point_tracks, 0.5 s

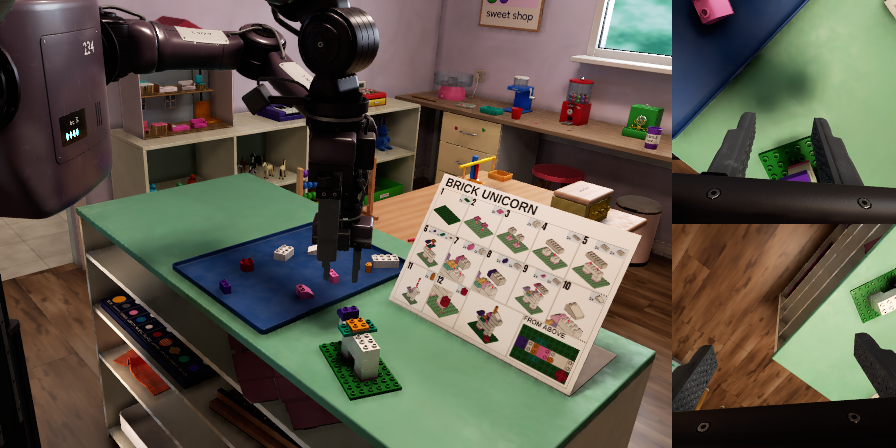R -7 5 683, -5 92 38, 4 -38 92, 110. L 10 98 1148, -4 89 46, 99 8 -8, 44. Base. Camera 644, 5 -92 -38
0: (333.9, 125.4, 0.637)
1: (325.7, 250.8, 0.623)
2: (331.4, 207.3, 0.743)
10: (342.5, 218.1, 1.094)
11: (356.3, 274.4, 1.146)
12: (323.6, 271.5, 1.151)
base: (0.000, 0.000, 0.000)

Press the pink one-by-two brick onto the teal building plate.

0: (333.9, 125.4, 0.637)
1: (325.6, 250.9, 0.623)
2: (331.4, 207.2, 0.743)
10: (331.6, 212.3, 1.169)
11: (346.8, 266.2, 1.216)
12: (319.7, 258.8, 1.242)
